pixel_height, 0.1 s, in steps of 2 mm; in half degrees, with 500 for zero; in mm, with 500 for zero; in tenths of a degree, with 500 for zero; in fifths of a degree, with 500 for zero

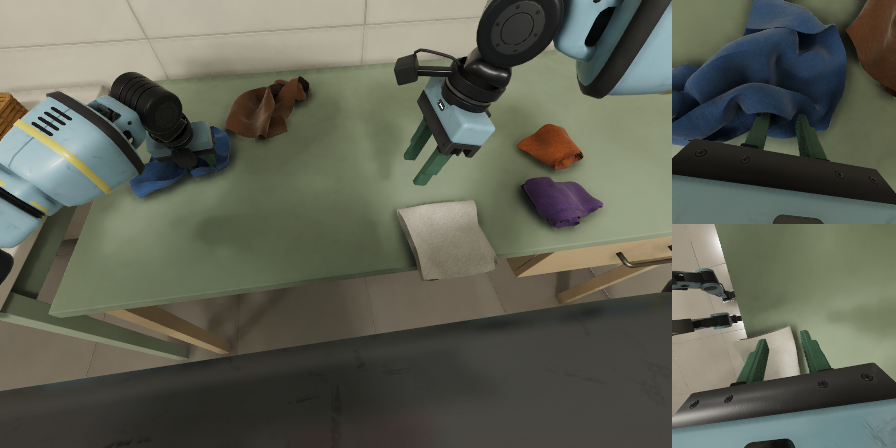R 131 328 316, -25 97 -3, -15 -1 99, 45. L -307 463 450, -7 95 31, 97 -1 24, 35. Base. Head -8 58. Camera 1281, 0 85 53, 100 0 0

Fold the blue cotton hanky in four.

L202164407500500500503 E500500
